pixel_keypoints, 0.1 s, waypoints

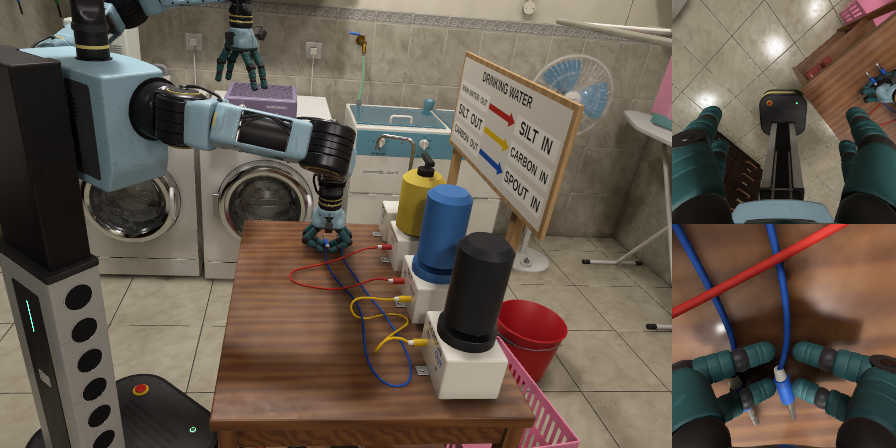R -26 74 1324, -8 89 45, -100 -7 -4, 12, tips 19 -14 108, 19 15 108, -19 15 108, -19 -15 108. L -253 -382 1338, -8 89 45, 81 32 -49, 112, tips 19 66 131, 19 -66 131, -19 -66 131, -19 66 131. Base. Camera 652, 8 -89 -45

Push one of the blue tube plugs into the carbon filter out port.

R492481501493542500484542501t500503501i500497501m500497501r500503501 L405214500 B500500500
